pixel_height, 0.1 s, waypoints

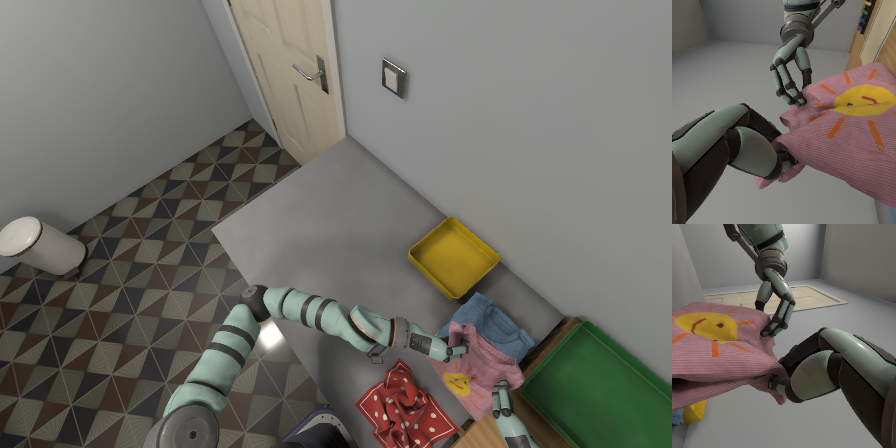R 245 720 6, 26 55 79, -50 -62 60, 2, tips 13 33 104, 17 47 106, 4 48 105. L 174 721 93, 77 60 21, -60 59 54, 0, tips 12 -35 103, 14 -49 105, 4 -47 104. Base. Camera 983, -10 88 47, 99 11 0

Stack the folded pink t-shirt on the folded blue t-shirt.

R499389238500500500498t503524488i499481490m500491496 L454343237500500500499t504479490i502517493m501508496 B500500500
